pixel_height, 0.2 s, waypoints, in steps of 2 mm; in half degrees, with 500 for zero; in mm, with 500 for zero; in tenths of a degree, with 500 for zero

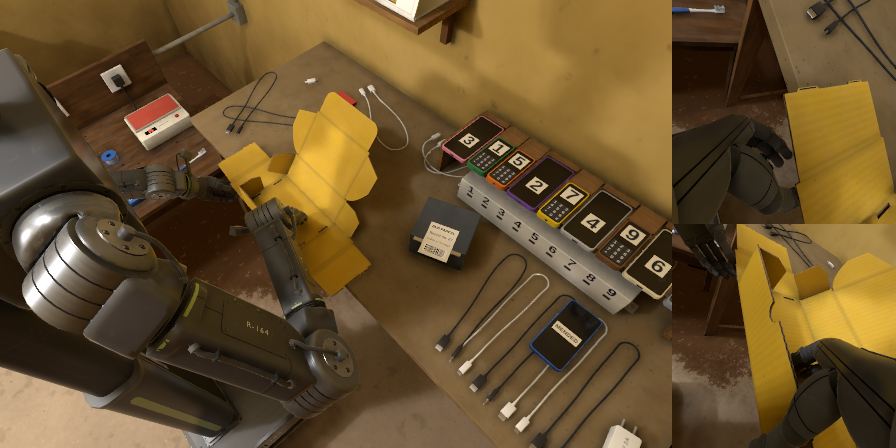R -183 798 480, -3 99 -12, 12 13 98, 81, tips 13 -7 103, 17 89 104, 3 90 105, -11 90 102, -23 88 86. L -339 840 664, 92 38 -3, 27 -70 -66, 30, tips 11 -18 104, 18 -61 105, 4 -61 105, -10 -61 102, -23 -63 92. Base. Camera 1668, -7 84 54, 100 9 0

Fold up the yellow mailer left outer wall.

R286241428494499503500t500501500i500500500m507500502r500499500l500500500 L234179434520512504501t502500500i500500500m500500500l500500500 B500500500
